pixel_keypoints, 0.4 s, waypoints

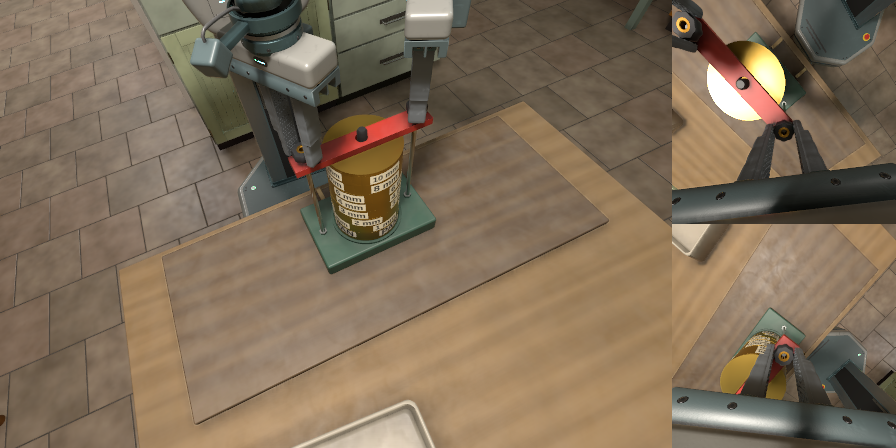R -48 -104 505, 10 52 85, -80 -46 38, 31. L 120 -176 532, 11 53 84, 15 -85 51, 30. Base. Camera 644, -10 -53 -84

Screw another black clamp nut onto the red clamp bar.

R448277502471405497462372506 L589203504589310493571335513 B500500500
